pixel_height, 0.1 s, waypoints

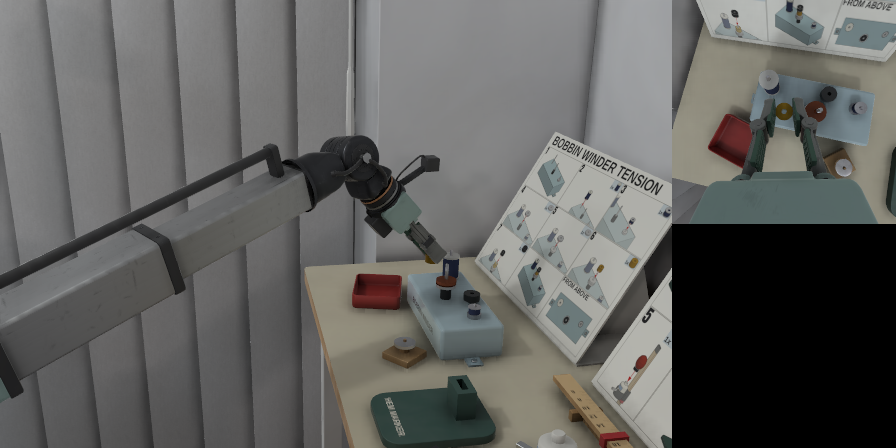R 158 452 1168, 61 75 25, 38 0 -92, 21. Base. Camera 576, 0 33 94, 100 0 0

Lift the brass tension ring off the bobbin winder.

R426270080500498500479 B500500500
